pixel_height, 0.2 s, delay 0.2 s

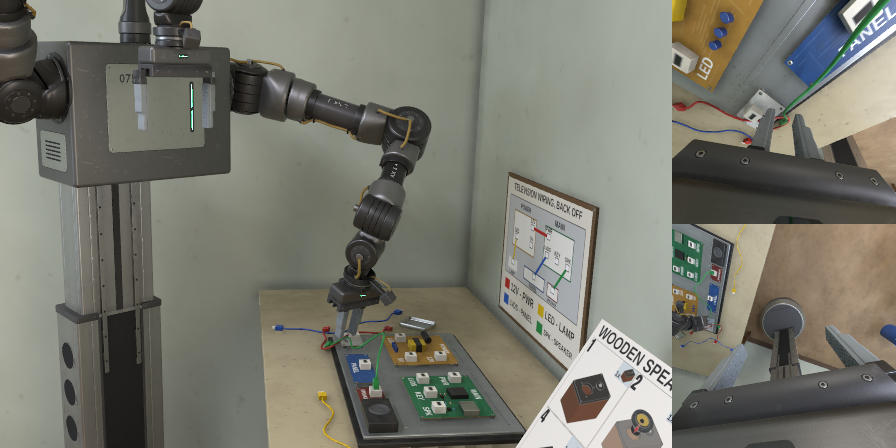R -262 96 1229, 0 100 0, -73 0 -68, 110. L 36 573 1550, -17 96 23, -80 0 -60, 26. Base. Camera 640, 0 21 98, 100 -2 0

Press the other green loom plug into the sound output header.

R176121544 L345335053500500500500 B500500500
